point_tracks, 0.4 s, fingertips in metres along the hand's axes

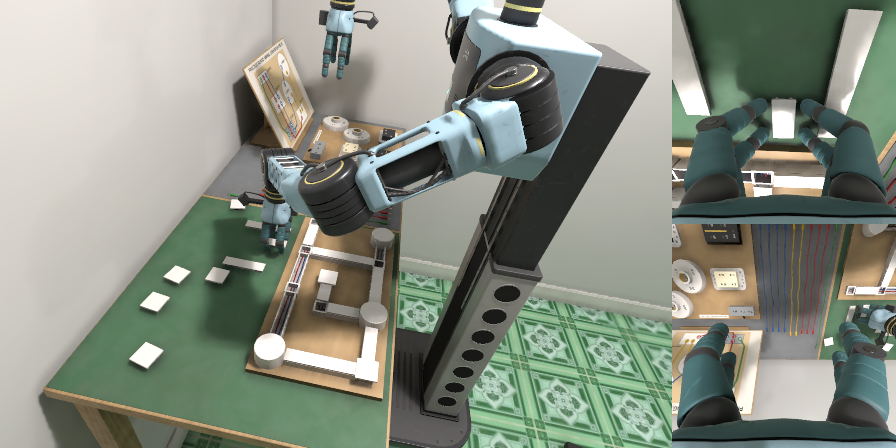R 1 -414 1009, -10 78 61, -15 60 -79, 112, tips 19 -66 131, 19 66 131, -19 66 131, -19 -66 131. L -149 43 966, -11 78 61, 12 -60 79, 33, tips 18 24 131, 19 -25 131, -19 -25 131, -19 24 131. Base. Camera 658, 10 -78 -62
0: (340.4, 13.4, 0.936)
1: (338.9, 58.0, 1.061)
2: (331.2, 71.9, 0.957)
3 thumb: (0.019, -0.066, 0.131)
4 index: (0.019, 0.066, 0.131)
5 middle: (-0.019, 0.066, 0.131)
6 ring: (-0.019, -0.066, 0.131)
10: (276.4, 200.8, 0.893)
11: (278.1, 233.4, 0.987)
12: (273.0, 246.9, 0.945)
13 thumb: (0.018, 0.024, 0.131)
14 index: (0.019, -0.025, 0.131)
15 middle: (-0.019, -0.025, 0.131)
16 ring: (-0.019, 0.024, 0.131)
base: (0.000, 0.000, 0.000)

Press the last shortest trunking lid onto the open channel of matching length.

0: (340.2, 13.4, 0.936)
1: (338.7, 58.0, 1.061)
2: (331.0, 71.9, 0.958)
10: (276.4, 201.5, 0.893)
11: (277.6, 235.5, 0.983)
12: (273.7, 245.9, 0.951)
13 thumb: (0.018, 0.018, 0.131)
14 index: (0.019, -0.018, 0.131)
15 middle: (-0.019, -0.019, 0.131)
16 ring: (-0.019, 0.018, 0.131)
